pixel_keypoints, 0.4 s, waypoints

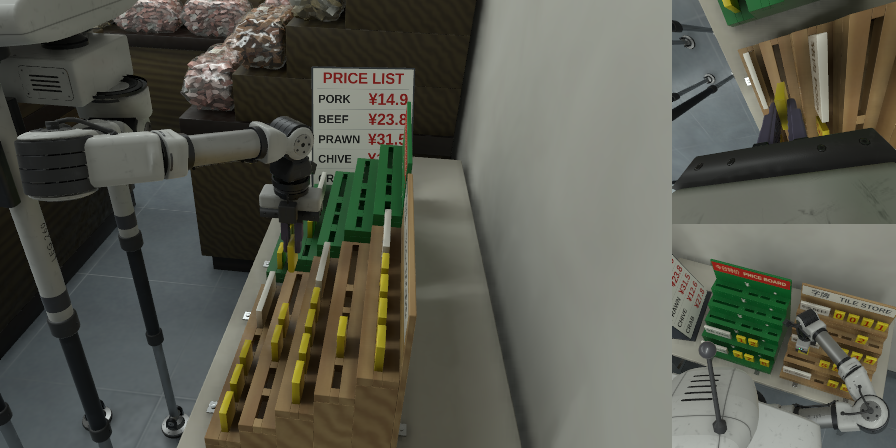R -85 42 1008, -3 85 53, 99 8 -8, 11. Base. Camera 783, 3 -84 -54

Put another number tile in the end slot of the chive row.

R468412628463484620473485621
